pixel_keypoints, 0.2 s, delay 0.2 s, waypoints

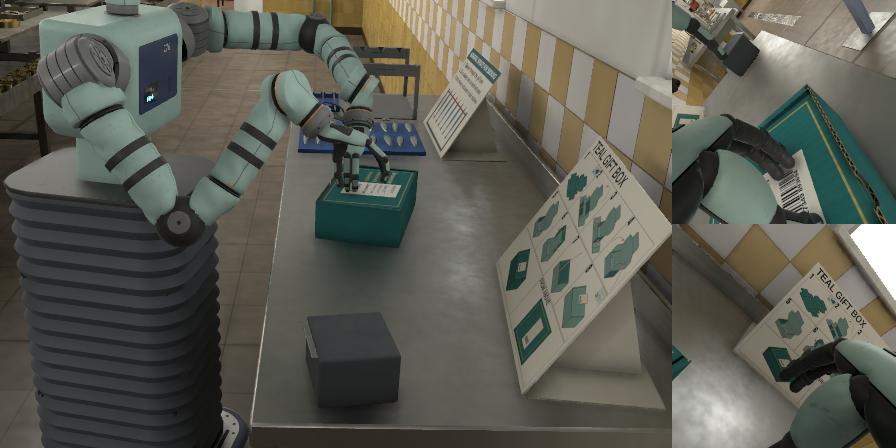R 47 -83 1354, 22 92 33, 95 -13 -28, 70, tips 12 -2 104, 18 80 106, 3 80 105. L 30 -87 1561, -3 92 38, 1 -38 92, 40, tips 13 -12 105, 18 -65 105, 4 -65 105. Base. Camera 610, 3 -92 -39

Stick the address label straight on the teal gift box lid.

R511336501503436500548425501t500500500i500500500m500500500 L516356501513433499513446503t500498500i500499500m500498501 B500501500
